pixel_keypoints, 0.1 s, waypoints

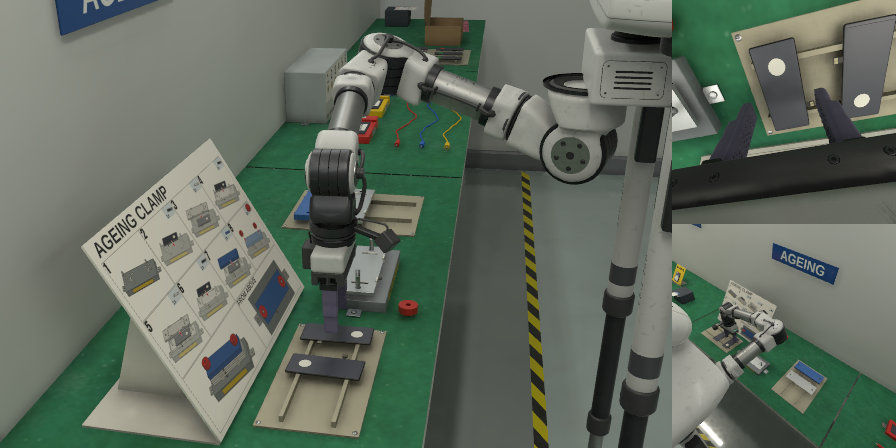R -1 133 1204, 2 92 40, -18 39 -90, 62. Base. Camera 657, -2 -92 -40

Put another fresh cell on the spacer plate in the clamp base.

R497535505 B500500500
